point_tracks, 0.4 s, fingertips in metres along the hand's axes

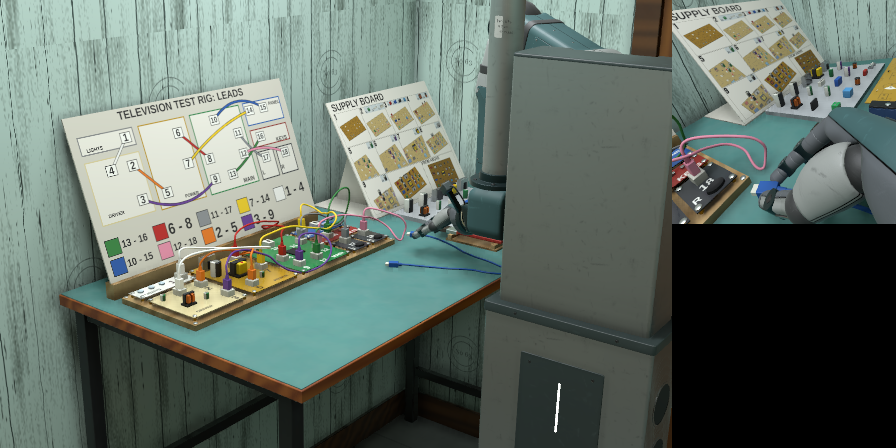R 181 18 2041, -77 43 46, 36 -29 88, 3, tips 16 33 124, 16 58 126, 7 44 66. Base. Camera 698, 0 -95 -31
0: (466.0, 206.5, 1.985)
1: (417.7, 232.8, 2.031)
2: (420.7, 229.6, 2.051)
3 thumb: (0.016, 0.033, 0.124)
4 index: (0.016, 0.058, 0.126)
5 middle: (0.007, 0.044, 0.066)
base: (0.000, 0.000, 0.000)

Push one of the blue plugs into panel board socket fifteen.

0: (461.7, 168.4, 1.955)
1: (418.2, 204.9, 1.994)
2: (420.0, 202.2, 2.013)
3 thumb: (0.017, 0.043, 0.122)
4 index: (0.018, 0.049, 0.124)
5 middle: (0.007, 0.045, 0.063)
